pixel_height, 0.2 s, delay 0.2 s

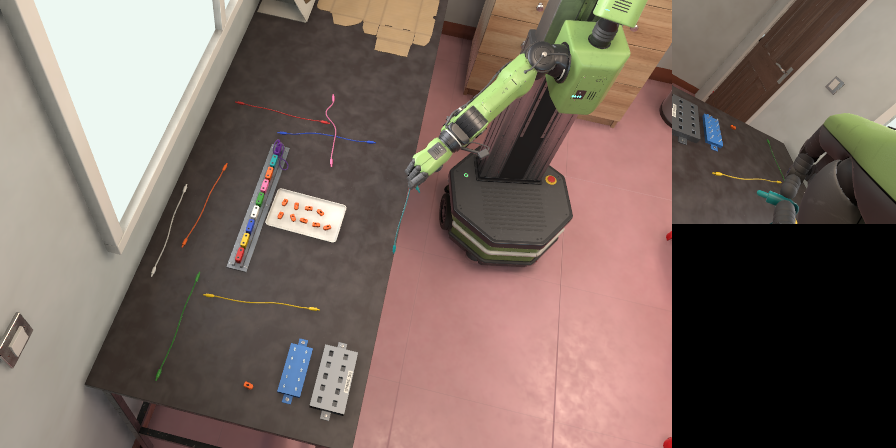R 308 1388 1007, -38 91 -14, -65 -37 -66, 0, tips 18 37 105, 19 56 107, 6 45 63, -10 43 56. Base. Camera 1669, 6 84 53, 100 -7 0

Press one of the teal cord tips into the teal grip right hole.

R431196311505470516500t500505498i501494497m500499500r500500500
